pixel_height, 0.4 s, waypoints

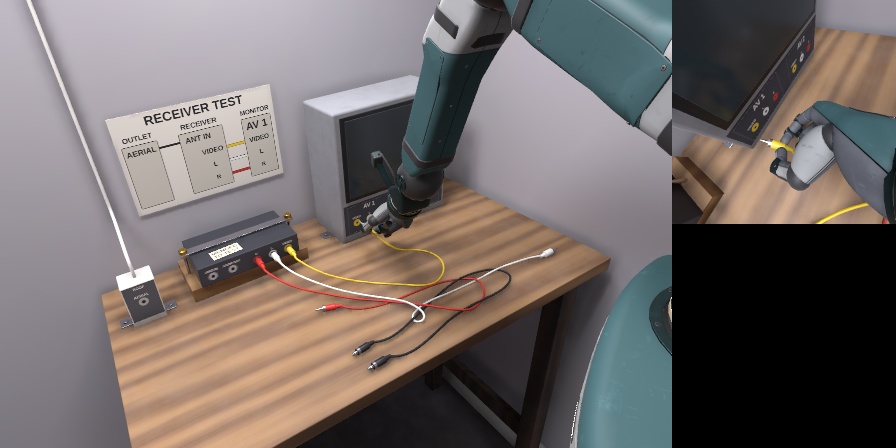R 24 517 809, -74 64 21, 61 50 61, 1, tips 18 35 106, 19 56 107, 7 45 63. Camera 568, -4 52 86, 100 8 0

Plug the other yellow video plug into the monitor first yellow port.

R366232041482521507499t502518489i502485490m500500500
